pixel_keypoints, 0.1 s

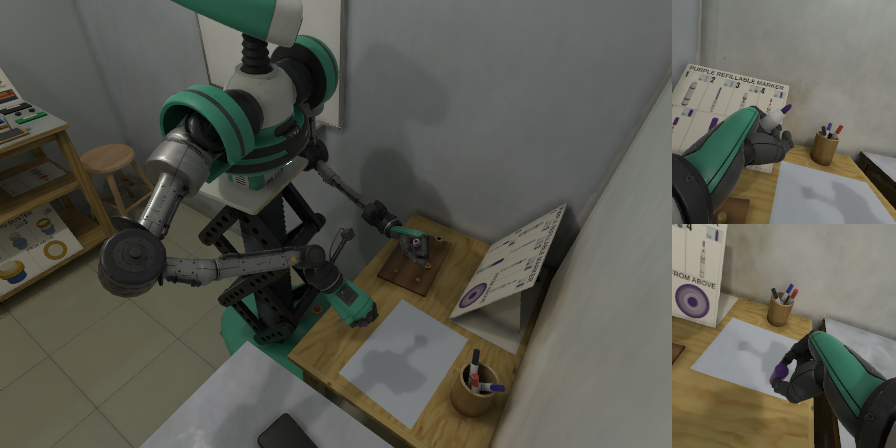R 70 215 915, 23 55 80, 72 46 -52, 9, tips 15 29 124, 16 61 126, 6 45 63, -10 43 56, -22 42 51. L 223 116 1020, 12 92 -36, -89 26 37, 0, tips 28 -62 112, 20 -42 64, 6 -40 64, -10 -37 58, -22 -36 54. Base. Camera 916, 1 -75 -66

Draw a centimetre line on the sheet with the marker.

R519602500525629497531636503t501520494i503481493m500500500r500500500l500500500 L573514456577582482583580477t494494496i501500500m499500499r500500499l501496501 B500500500
